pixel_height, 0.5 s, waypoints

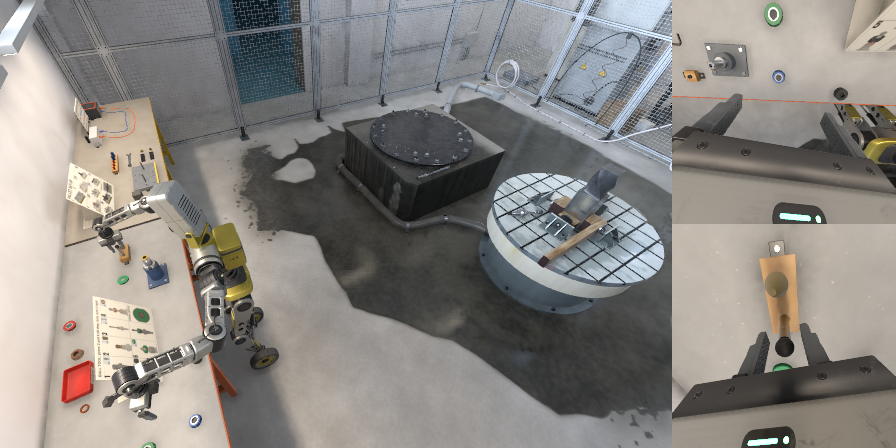R -1283 1470 1162, 0 100 -1, 83 0 56, 44. L -625 1227 299, 0 100 0, -29 0 96, 110. Base. Camera 1570, 1 73 68, 100 -1 0

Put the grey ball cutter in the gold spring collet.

R117248101500501500467 L153398343 B500500500
